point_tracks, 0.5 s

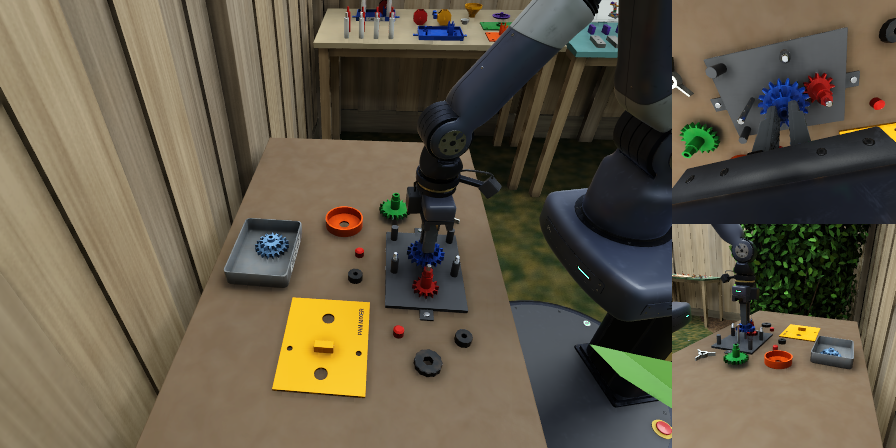R 166 32 801, 2 77 64, 0 64 -77, 14. Base. Camera 617, -2 -77 -64
0: (434.9, 186.6, 0.724)
1: (425.1, 234.6, 0.814)
2: (428.1, 247.1, 0.788)
base: (0.000, 0.000, 0.000)

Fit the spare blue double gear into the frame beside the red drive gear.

0: (434.6, 190.2, 0.728)
1: (425.5, 240.1, 0.813)
2: (427.1, 247.5, 0.797)
